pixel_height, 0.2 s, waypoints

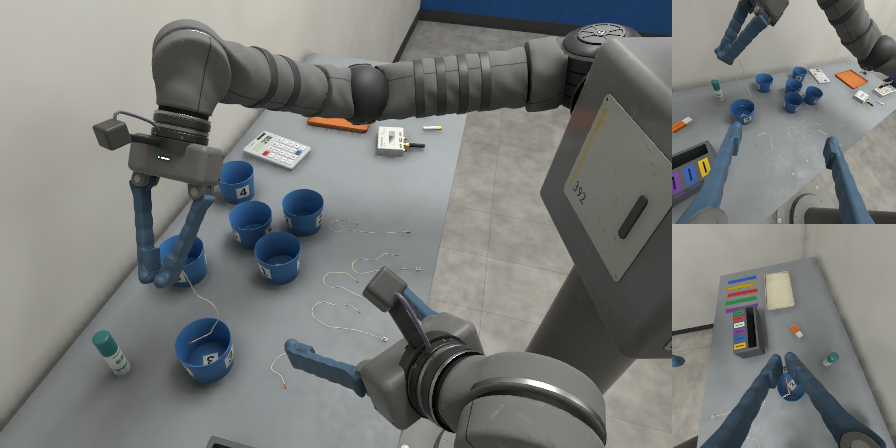R -215 425 345, -20 77 -60, -95 1 32, 4. L 14 435 285, -43 57 70, 83 -6 56, 124. Camera 678, 0 70 71, 100 0 0

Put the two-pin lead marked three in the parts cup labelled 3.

R146300223502500499496 L348321242
